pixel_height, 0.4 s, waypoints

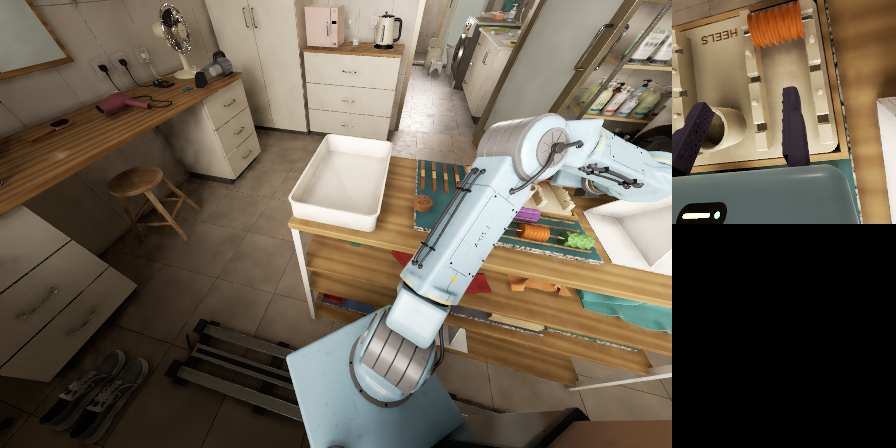R 661 398 515, 20 63 75, 97 0 -26, 66. Base. Camera 493, 0 75 66, 100 0 0

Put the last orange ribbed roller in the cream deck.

R569215095496500501500 B500500500
